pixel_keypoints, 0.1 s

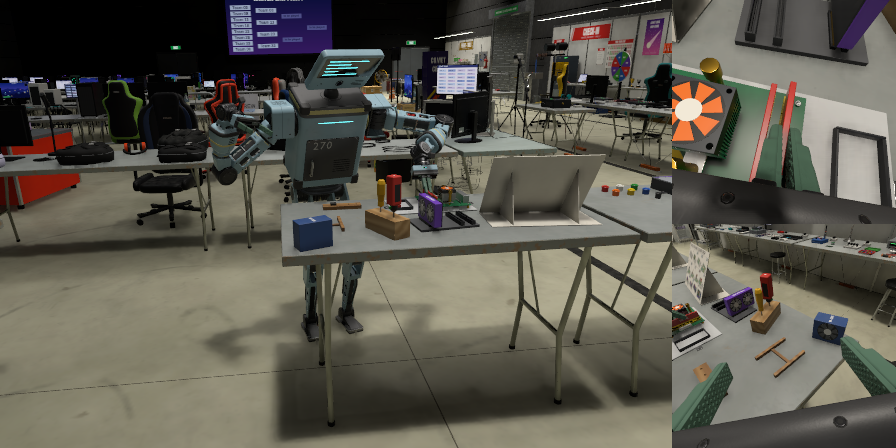R -310 -376 2047, 75 50 -43, -54 10 -84, 110. L 404 -144 2194, 9 90 -42, -99 5 -10, 6. Base. Camera 611, -2 -95 -30

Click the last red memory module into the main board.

R404344500 L586416500590451501592450500 B500500500
